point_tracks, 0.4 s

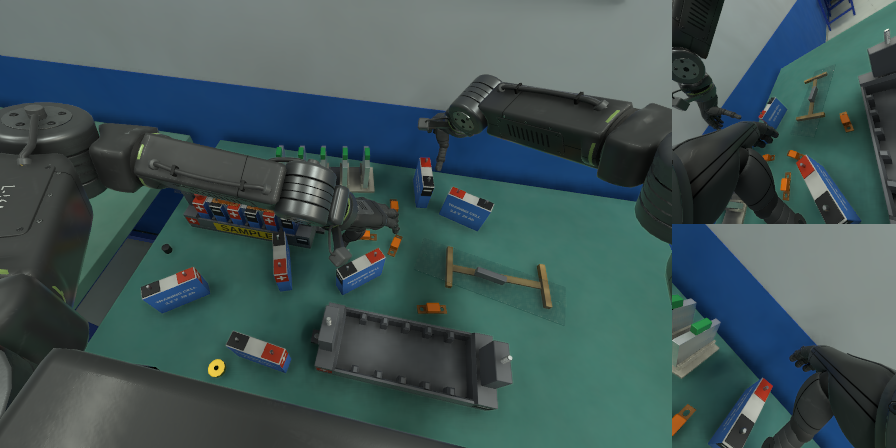R 223 -169 691, 0 58 81, 7 -81 58, 81, tips 13 -24 95, 18 102 96, 3 102 98, -11 102 94, -24 99 77. L 53 35 547, 0 57 82, -87 40 -28, 81, tips 12 24 95, 18 -101 97, 3 -102 98, -11 -102 95, -24 -99 77. Base. Head 12 55. Camera 1470, 0 -57 -82
0: (449.9, 100.5, 0.594)
1: (436.1, 164.0, 0.662)
2: (430.9, 134.2, 0.720)
3: (0.013, -0.024, 0.095)
4: (0.018, 0.102, 0.096)
5: (0.003, 0.102, 0.098)
6: (-0.011, 0.102, 0.094)
7: (-0.024, 0.099, 0.077)
10: (371.0, 200.0, 0.449)
11: (340.1, 254.5, 0.533)
12: (387.7, 231.3, 0.561)
13: (0.012, 0.024, 0.095)
14: (0.018, -0.101, 0.097)
15: (0.003, -0.102, 0.098)
16: (-0.011, -0.102, 0.095)
17: (-0.024, -0.099, 0.077)
base: (0.000, 0.000, 0.000)
head: (0.210, 0.959)

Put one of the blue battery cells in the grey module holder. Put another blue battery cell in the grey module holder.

0: (444.7, 115.2, 0.620)
1: (432.0, 174.8, 0.689)
2: (427.4, 145.1, 0.747)
3: (0.013, -0.023, 0.096)
4: (0.018, 0.101, 0.096)
7: (-0.023, 0.099, 0.078)
10: (368.9, 213.8, 0.475)
11: (339.9, 263.6, 0.559)
12: (385.3, 240.9, 0.587)
13: (0.012, 0.023, 0.095)
14: (0.017, -0.101, 0.097)
15: (0.003, -0.102, 0.099)
17: (-0.023, -0.099, 0.078)
head: (0.213, 0.959)
